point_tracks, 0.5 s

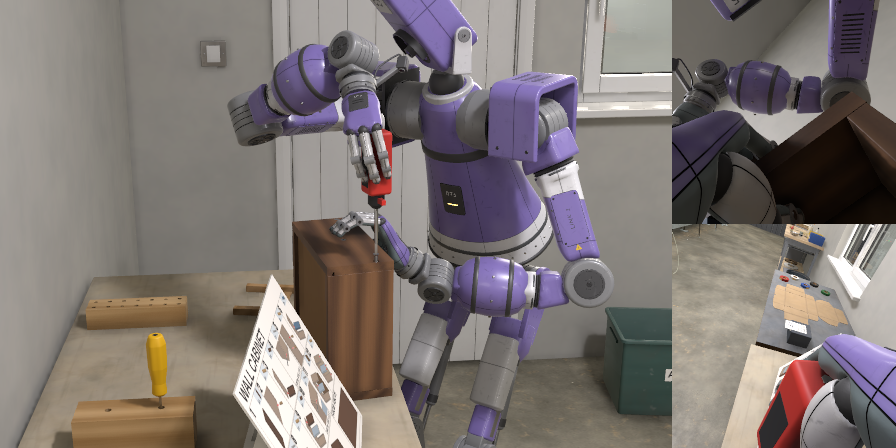R 77 -89 1548, 24 95 21, -14 25 -96, 32, tips -3 21 121, 25 63 124, 6 73 126, -13 67 122. L 4 23 1759, -97 8 -24, 2 97 25, 10, tips 16 -34 124, 24 -59 125, 5 -58 125, -13 -58 122. Base. Camera 791, -1 -96 -29
0: (364.1, 100.4, 1.523)
1: (382.2, 167.0, 1.573)
2: (379.3, 173.0, 1.523)
3: (-0.003, 0.021, 0.121)
4: (0.025, 0.063, 0.124)
5: (0.006, 0.073, 0.126)
6: (-0.013, 0.067, 0.122)
10: (396.6, 230.1, 1.788)
11: (337.0, 242.6, 1.763)
12: (336.8, 227.7, 1.755)
13: (0.016, -0.034, 0.124)
14: (0.024, -0.059, 0.125)
15: (0.005, -0.058, 0.125)
16: (-0.013, -0.058, 0.122)
base: (0.000, 0.000, 0.000)

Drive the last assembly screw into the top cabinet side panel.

0: (363.2, 106.5, 1.526)
1: (381.8, 173.6, 1.568)
2: (379.1, 178.0, 1.532)
3: (0.019, 0.071, 0.100)
4: (0.020, 0.041, 0.114)
5: (0.005, 0.054, 0.119)
6: (-0.012, 0.059, 0.119)
10: (396.3, 230.2, 1.789)
11: (336.8, 240.4, 1.763)
12: (336.6, 230.3, 1.758)
13: (0.019, -0.070, 0.105)
14: (0.020, -0.038, 0.115)
15: (0.005, -0.046, 0.119)
16: (-0.012, -0.053, 0.120)
